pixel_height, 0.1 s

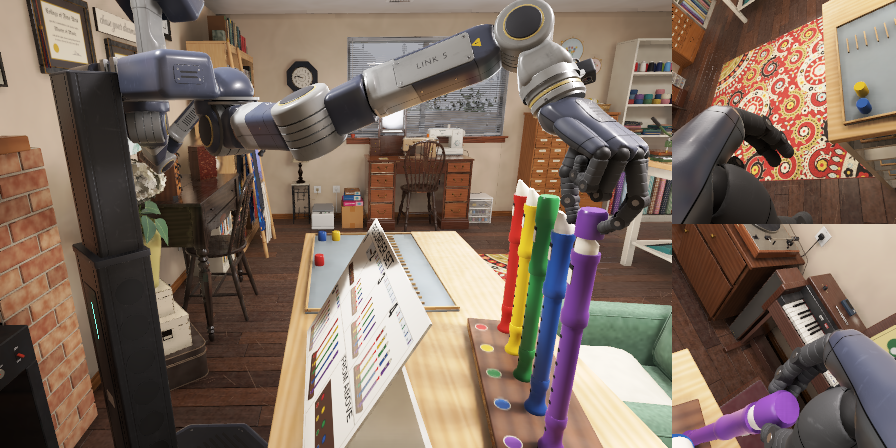R 302 132 460, -2 100 0, 52 1 -86, 23, tips 15 26 124, 24 64 125, 7 64 125, -10 43 56, -22 41 51. L -299 167 1440, 0 100 0, -90 -1 -44, 50, tips 15 -15 124, 23 -79 126, 7 -79 125, -10 -41 66, -21 -39 59. Base. Camera 496, 0 29 96, 100 1 0

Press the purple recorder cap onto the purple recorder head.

R591226353500500500485t503522493i498489496m499489496r500500500l500500500 L250152329500500500499t500500500i500500500r500500499l500500500
